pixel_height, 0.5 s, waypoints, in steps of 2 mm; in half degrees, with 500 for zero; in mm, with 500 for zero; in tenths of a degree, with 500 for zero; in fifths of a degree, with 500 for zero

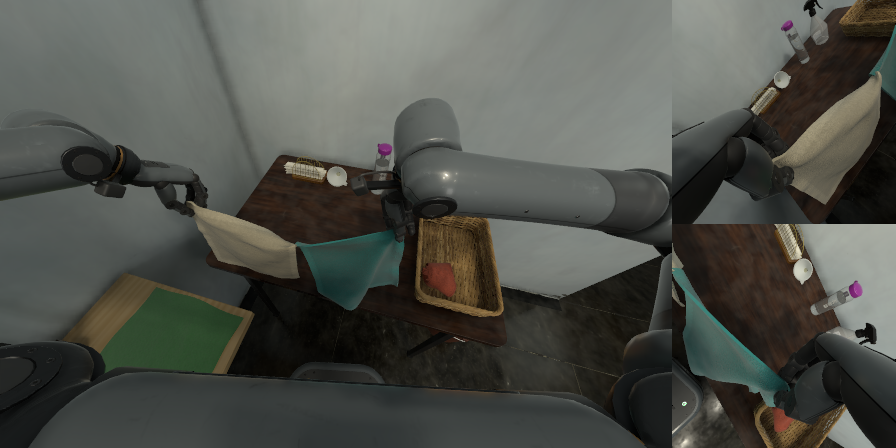R 125 375 259, 20 89 -41, -5 43 90, 0, tips 16 42 122, 24 56 124, 6 57 124, -13 53 121. L -319 377 325, -6 99 -11, -54 -13 -83, 0, tips 16 -42 121, 25 -58 124, 6 -60 123, -13 -55 121. Base. Head 3 53. Camera 1357, 0 80 61, 100 0 0

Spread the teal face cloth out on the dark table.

R389222454517514500500t502507498i500495498m500499499r500500500 L223200454506484497499t502494498i500505498m500501499r500500500 B500500500
